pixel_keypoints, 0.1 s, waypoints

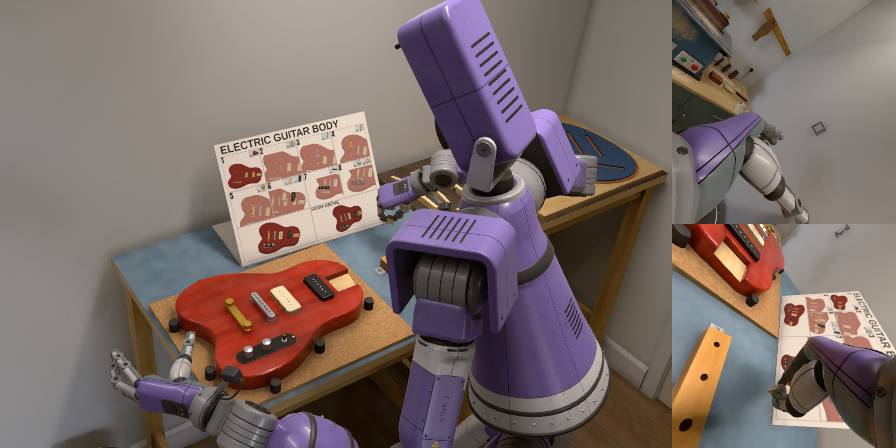R 133 -17 1935, -8 49 87, -99 2 -11, 4, tips 15 32 124, 17 58 126, 6 44 63, -10 42 56. L -286 196 1205, -31 -57 76, 95 -24 21, 96, tips 15 12 123, 21 -106 124, 4 -106 125, -13 -107 122. Base. Camera 1181, 5 -81 -58

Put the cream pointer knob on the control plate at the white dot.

R552467471544505472538507470t502517494i502482493m500500500r500500500 L328770499355671499282699500 B500500500
